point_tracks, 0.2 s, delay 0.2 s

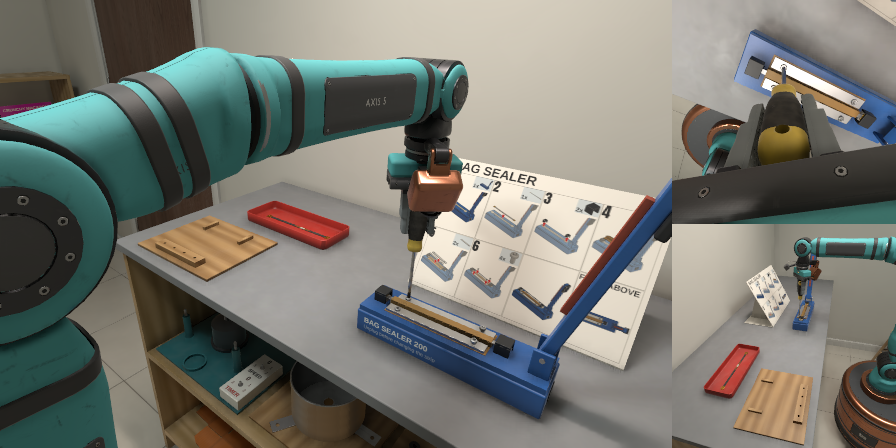R 139 3 709, -2 90 43, 100 1 3, 33. Base. Camera 518, 2 -91 -42
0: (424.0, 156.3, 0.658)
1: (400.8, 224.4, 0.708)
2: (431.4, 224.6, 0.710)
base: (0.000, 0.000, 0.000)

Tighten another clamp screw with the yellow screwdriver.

0: (424.6, 153.4, 0.656)
1: (404.4, 219.9, 0.714)
2: (429.5, 224.3, 0.700)
